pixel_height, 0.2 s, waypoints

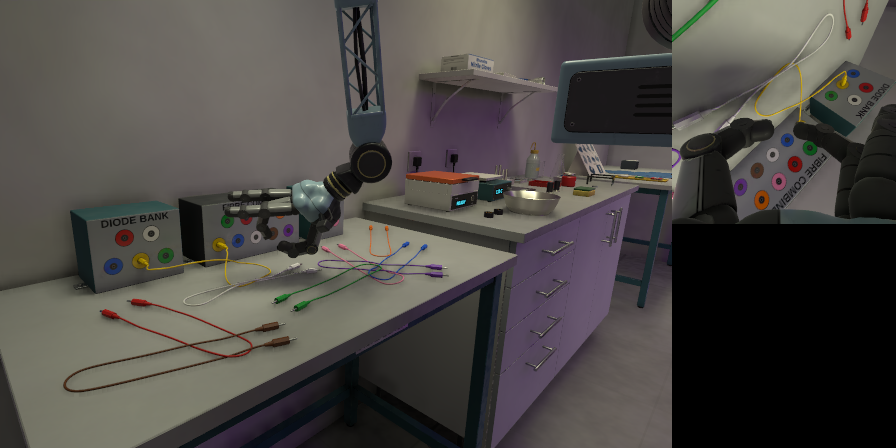R -134 249 845, -73 67 11, -67 -68 -30, 23, tips 0 -24 158, 30 123 159, 0 22 160, -30 125 157. Camera 330, 0 24 97, 100 -2 0

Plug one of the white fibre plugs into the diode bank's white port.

R280244076506525484499t500501500i500503498m500500500r500500500
